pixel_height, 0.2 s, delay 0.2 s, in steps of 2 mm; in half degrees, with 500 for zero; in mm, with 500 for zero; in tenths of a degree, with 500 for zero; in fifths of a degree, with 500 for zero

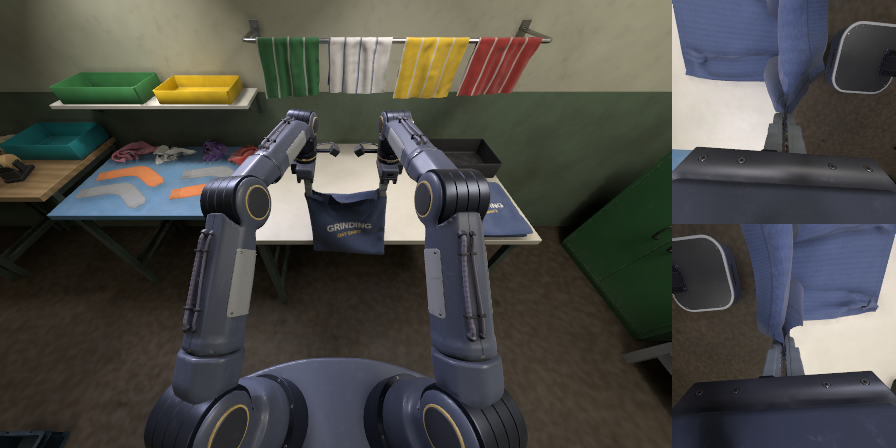R 152 512 587, 0 100 -3, 0 3 100, 4. L -89 515 592, 0 100 -4, -1 -4 -100, 4. Base. Head 0 49. Camera 1579, 0 75 66, 100 0 0

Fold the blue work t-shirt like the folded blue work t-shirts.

R381187540500500500501 L308190532500500500501 B500500500 E501500
